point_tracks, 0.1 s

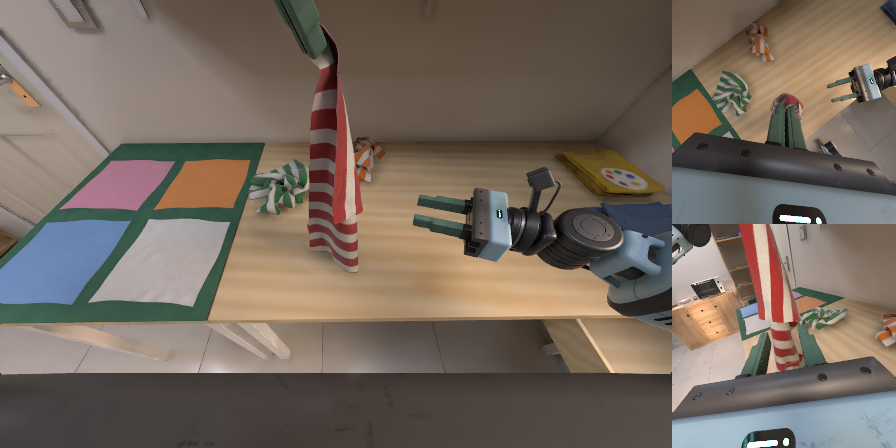R 152 -23 391, -92 -22 32, 37 -73 57, 39. L -26 -186 224, 31 15 94, 66 67 -33, 2. Base. Head 0 52. Camera 1306, 0 -62 -78
0: (501.6, 225.2, 0.353)
1: (419.3, 222.0, 0.374)
2: (424.4, 198.4, 0.408)
10: (207.8, -185.3, 0.112)
11: (316.0, 41.7, 0.221)
12: (302.3, 32.9, 0.228)
base: (0.000, 0.000, 0.000)
head: (0.000, 0.899)

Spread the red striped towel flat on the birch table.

0: (497.7, 226.3, 0.354)
1: (415.9, 220.4, 0.379)
2: (422.6, 197.5, 0.411)
10: (223.2, -184.2, 0.115)
11: (319.5, 38.0, 0.226)
12: (303.7, 30.1, 0.232)
